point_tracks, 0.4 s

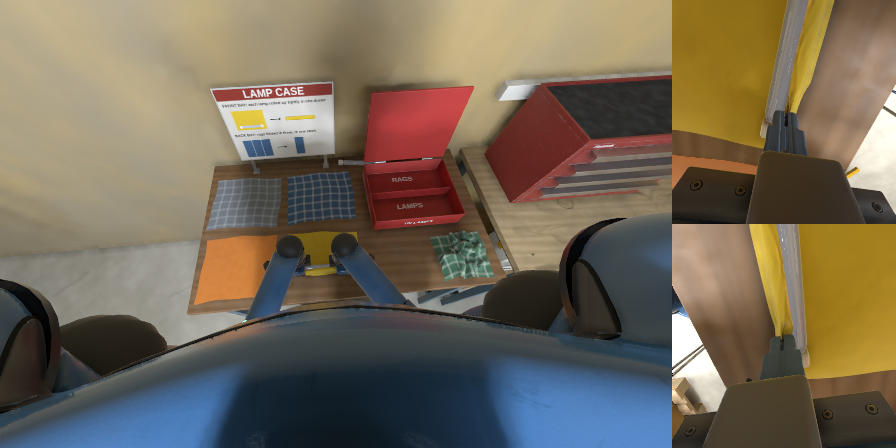R 22 165 838, -1 46 89, -10 -88 46, 2. L -130 170 838, 0 45 89, 10 89 -45, 1. Base. Head -6 63. Camera 859, 0 -46 -89
0: (342.0, 256.7, 0.732)
1: (341.2, 270.0, 0.834)
2: (340.6, 264.3, 0.843)
10: (294.9, 258.3, 0.731)
11: (300.2, 271.1, 0.833)
12: (300.1, 265.6, 0.842)
base: (0.000, 0.000, 0.000)
head: (-0.102, 1.098)

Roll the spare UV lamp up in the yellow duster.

0: (342.0, 255.6, 0.731)
1: (341.3, 268.8, 0.833)
2: (340.7, 263.5, 0.842)
10: (295.0, 257.5, 0.729)
11: (300.2, 270.2, 0.831)
12: (300.0, 265.0, 0.840)
